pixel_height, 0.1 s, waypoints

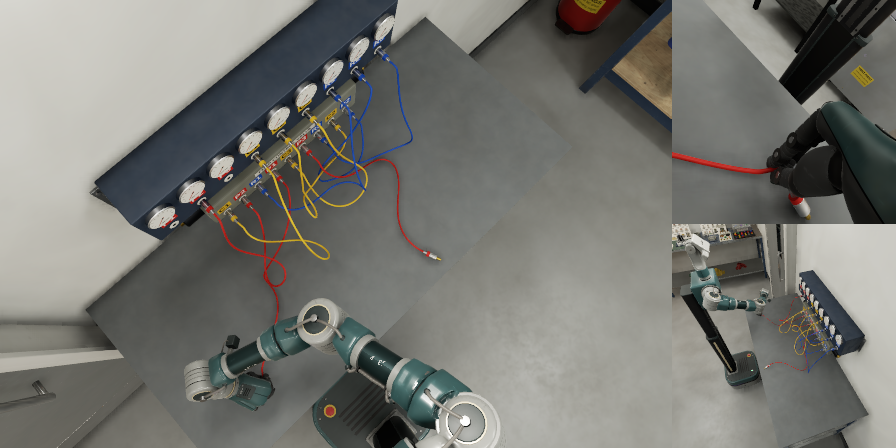R -191 1281 -122, 6 99 9, 90 -1 -45, 0, tips 12 37 126, 23 46 124, 5 50 125, -10 43 56, -22 42 51. Base. Camera 1322, 0 97 22, 100 0 0

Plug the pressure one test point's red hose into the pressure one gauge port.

R255372021500513501501t505528489i497491496m500489494r500500500l501499501 B500499500
